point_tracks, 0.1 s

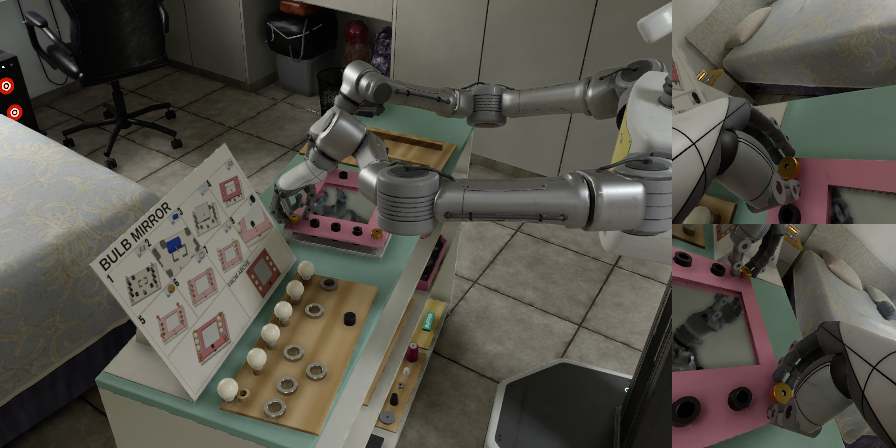R -21 -146 1671, 1 80 60, -86 31 -40, 25, tips 15 30 134, 26 71 135, 6 71 135, -11 47 60. L -92 -19 1495, 1 80 60, 96 -18 22, 27, tips 15 -29 134, 26 -72 135, 7 -73 136, -11 -47 60. Base. Camera 1740, -1 -81 -59
0: (326.0, 122.7, 1.600)
1: (334.4, 162.7, 1.680)
2: (318.9, 167.6, 1.662)
3: (0.015, 0.030, 0.134)
4: (0.026, 0.071, 0.135)
5: (0.006, 0.071, 0.135)
6: (-0.011, 0.047, 0.060)
10: (291.5, 169.4, 1.423)
11: (304.4, 212.8, 1.500)
12: (284.2, 216.4, 1.490)
13: (0.015, -0.029, 0.134)
14: (0.026, -0.072, 0.135)
15: (0.007, -0.073, 0.136)
16: (-0.011, -0.047, 0.060)
base: (0.000, 0.000, 0.000)

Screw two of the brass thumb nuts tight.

0: (325.4, 121.9, 1.600)
1: (331.2, 160.7, 1.686)
2: (320.8, 168.3, 1.657)
3: (0.016, 0.030, 0.134)
4: (0.026, 0.070, 0.135)
6: (-0.011, 0.046, 0.060)
10: (291.6, 168.5, 1.425)
11: (302.1, 210.1, 1.508)
12: (285.8, 218.1, 1.483)
13: (0.015, -0.030, 0.134)
16: (-0.011, -0.046, 0.061)
